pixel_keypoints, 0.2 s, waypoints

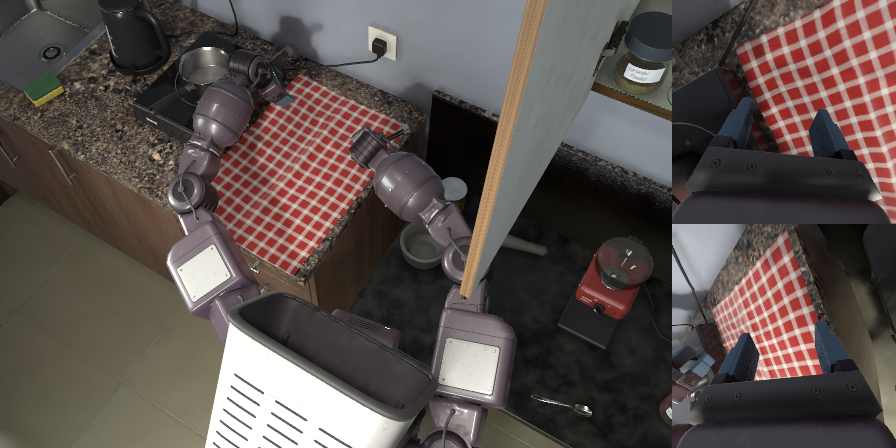R 90 -194 1733, 9 -16 98, 61 79 7, 70. L -146 -360 1849, 40 14 91, 41 86 -31, 71. Camera 2383, -5 -53 -85

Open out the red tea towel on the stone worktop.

R529385499522363500540410499 L419277498446324497437282498
